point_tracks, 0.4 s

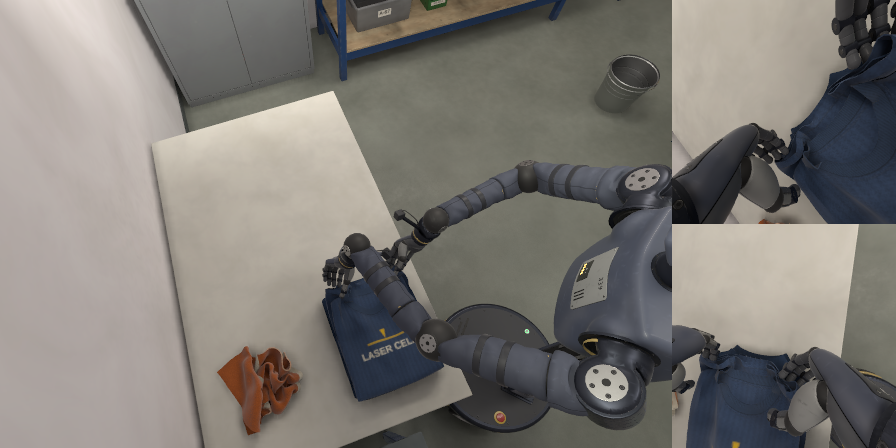R 176 143 1262, -39 92 11, -18 -19 97, 46, tips 15 17 125, 21 77 125, 4 77 126, -13 78 122, -27 80 110. L 13 199 1246, -17 92 36, 24 39 -89, 46, tips 15 -17 124, 21 -77 125, 4 -77 125, -13 -78 122, -28 -80 109. Base. Camera 2113, -4 -43 -90
0: (406.9, 233.7, 1.249)
1: (394.6, 271.8, 1.230)
2: (388.1, 265.6, 1.294)
3: (0.015, 0.017, 0.125)
4: (0.021, 0.077, 0.125)
5: (0.004, 0.077, 0.126)
6: (-0.013, 0.078, 0.122)
7: (-0.027, 0.080, 0.110)
10: (346.1, 252.8, 1.203)
11: (341.8, 293.2, 1.217)
12: (336.5, 281.9, 1.275)
13: (0.015, -0.017, 0.124)
14: (0.021, -0.077, 0.125)
15: (0.004, -0.077, 0.125)
16: (-0.013, -0.078, 0.122)
17: (-0.028, -0.080, 0.109)
base: (0.000, 0.000, 0.000)

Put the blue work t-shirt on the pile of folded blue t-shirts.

0: (406.0, 225.0, 1.254)
1: (394.0, 263.1, 1.239)
2: (387.0, 256.2, 1.304)
3: (0.015, 0.015, 0.124)
5: (0.004, 0.079, 0.126)
6: (-0.013, 0.079, 0.122)
7: (-0.027, 0.081, 0.109)
10: (346.0, 247.2, 1.199)
11: (340.1, 286.4, 1.225)
12: (334.3, 272.9, 1.282)
13: (0.015, -0.016, 0.124)
14: (0.021, -0.078, 0.125)
15: (0.004, -0.079, 0.125)
16: (-0.013, -0.079, 0.122)
